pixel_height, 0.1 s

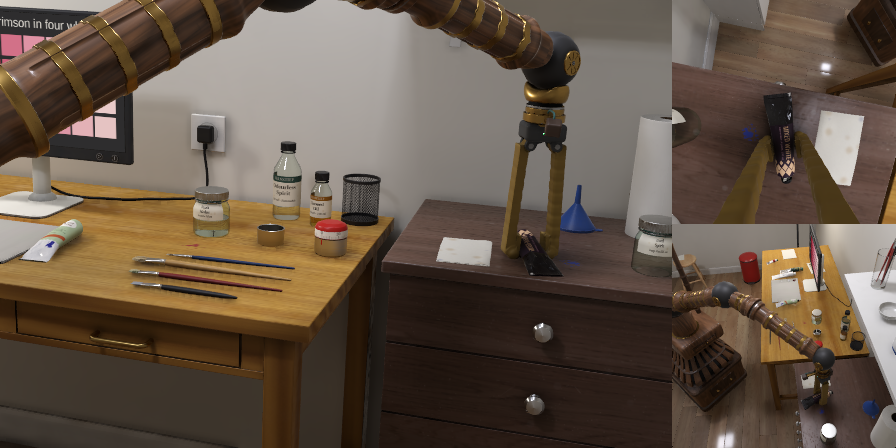R 357 419 1443, 0 100 0, -100 0 -9, 41. Camera 490, 1 26 96, 100 -5 0

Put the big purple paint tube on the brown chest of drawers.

R530239081500500500497
